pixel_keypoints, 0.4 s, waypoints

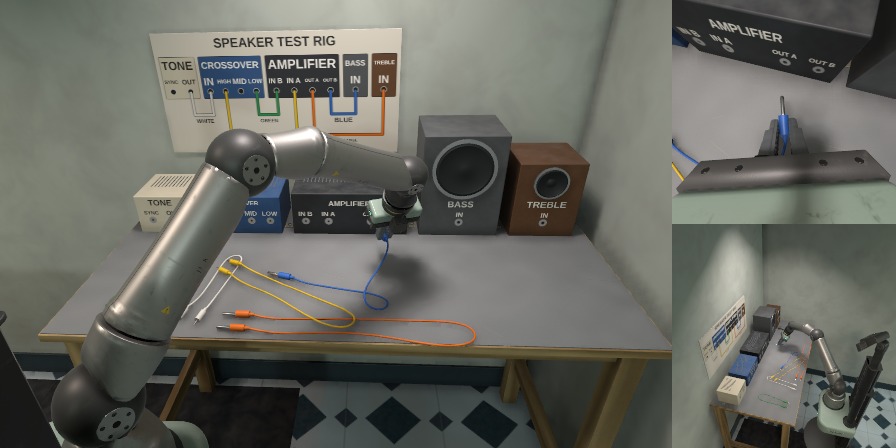R 114 22 1085, -12 52 84, 96 -16 24, 14. Base. Camera 1431, -3 -87 -49

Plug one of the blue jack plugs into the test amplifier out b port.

R563476527554516531563516523 B500500500
